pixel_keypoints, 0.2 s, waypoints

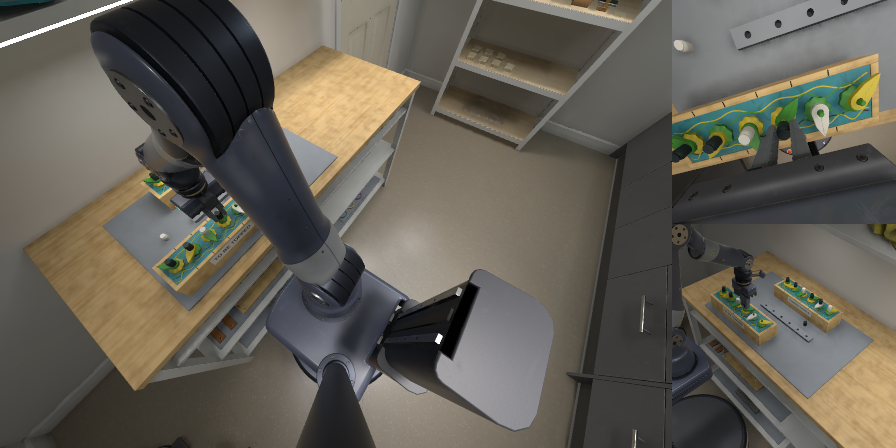R -334 -28 634, 0 47 88, 57 -72 39, 18. Base. Camera 674, 0 -47 -88

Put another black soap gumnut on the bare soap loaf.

R361448514380492514387481509 B500500500
